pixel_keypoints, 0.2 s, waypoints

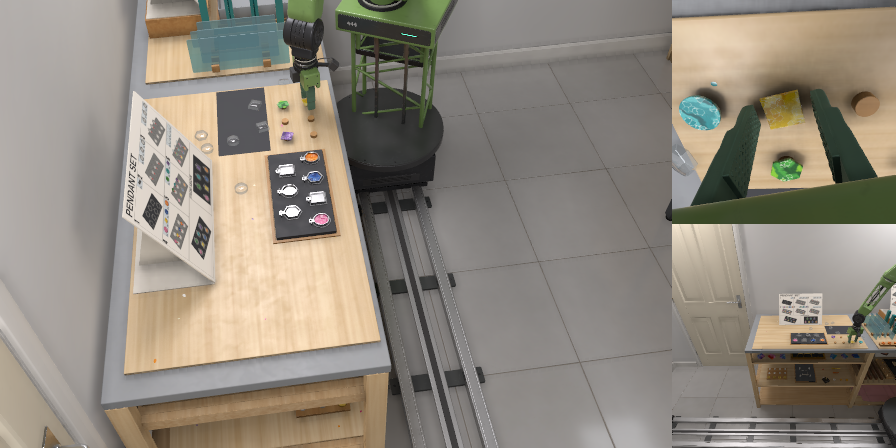R -81 -358 2102, 2 66 75, 34 70 -62, 47. Base. Camera 1359, -3 -66 -75

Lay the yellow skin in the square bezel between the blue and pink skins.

R469268500469310498474325503
